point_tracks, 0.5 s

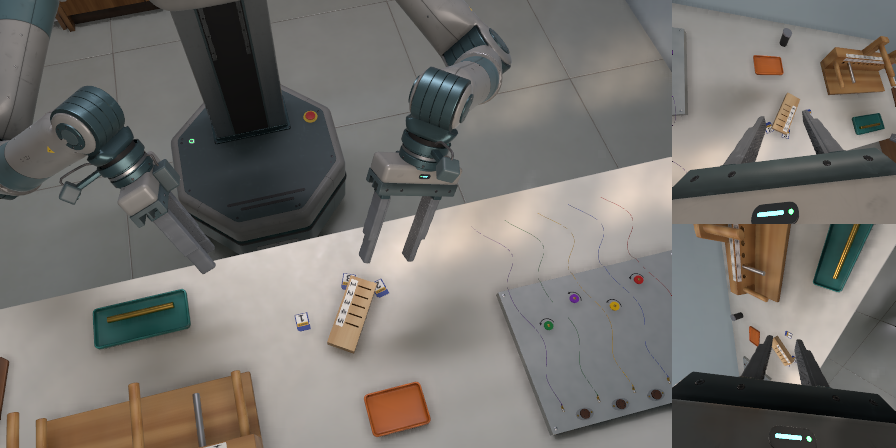R -205 48 854, 47 71 52, -22 -48 85, 42. L 83 45 871, -23 83 51, -91 1 -41, 68. Camera 974, -1 -43 -90
0: (154.5, 197.1, 0.791)
1: (203.9, 264.7, 0.828)
2: (203.3, 243.9, 0.880)
10: (409.5, 186.3, 0.810)
11: (362.6, 252.1, 0.853)
12: (410.7, 250.6, 0.890)

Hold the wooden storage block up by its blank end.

0: (200.9, 220.9, 0.788)
1: (228.8, 285.3, 0.855)
2: (244.6, 253.8, 0.890)
10: (358.7, 259.5, 0.818)
11: (323.2, 300.8, 0.906)
12: (374.2, 316.9, 0.894)
